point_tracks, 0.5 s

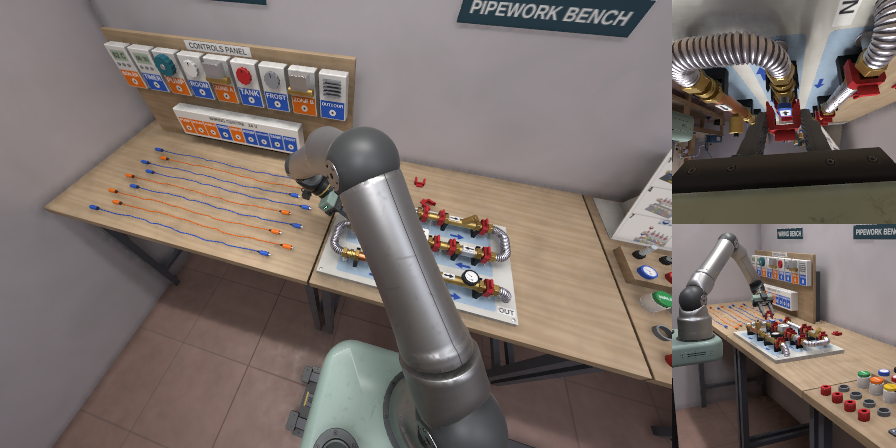R 66 -30 760, 74 55 39, 28 -78 56, 39. Base. Camera 706, 0 -59 -81
0: (327.2, 188.9, 0.713)
1: (354.6, 220.6, 0.743)
2: (359.2, 205.9, 0.776)
base: (0.000, 0.000, 0.000)

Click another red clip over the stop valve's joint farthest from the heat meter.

0: (327.7, 199.6, 0.749)
1: (355.3, 224.5, 0.791)
2: (356.7, 219.6, 0.802)
